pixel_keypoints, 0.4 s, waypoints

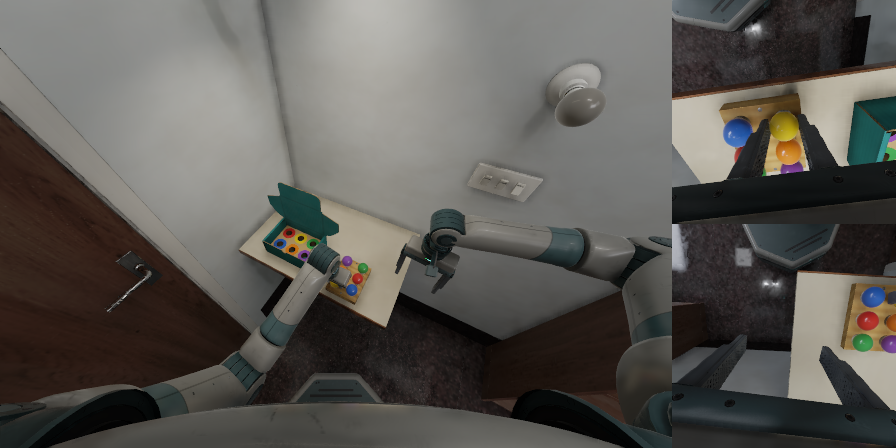R 254 174 711, 0 64 77, -83 -42 35, 110. L -3 213 828, 11 46 88, -88 -36 30, 41. Base. Head 0 50. Camera 826, 0 -64 -77

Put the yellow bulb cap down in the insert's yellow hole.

R590551500 L494562452492572457505581460 B500500500
